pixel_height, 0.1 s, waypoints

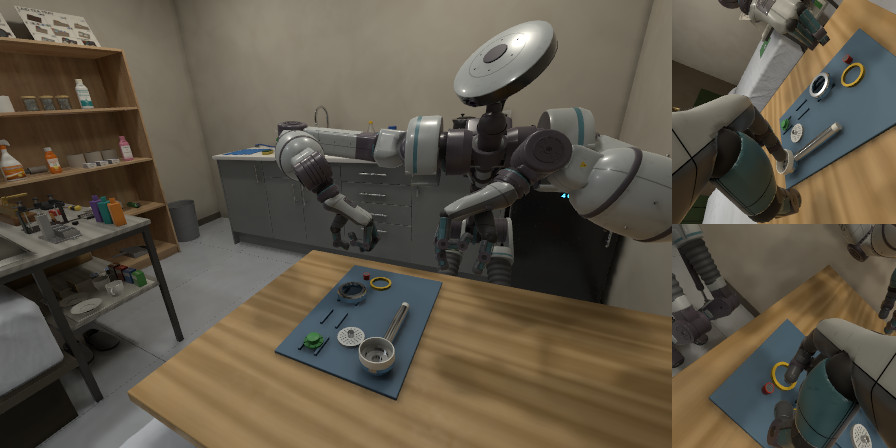R 22 389 784, -10 99 -4, 95 8 -30, 14, tips 24 34 133, 26 82 135, 9 54 93. L 231 317 553, -20 88 -42, 95 7 -29, 25, tips 21 -27 153, 22 -89 155, 8 -54 93. Camera 485, -3 36 93, 100 7 0

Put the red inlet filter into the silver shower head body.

R360258073501504491499t500500499i500500499m500500500 L461259170498500493499t500500499i500500500m500500500
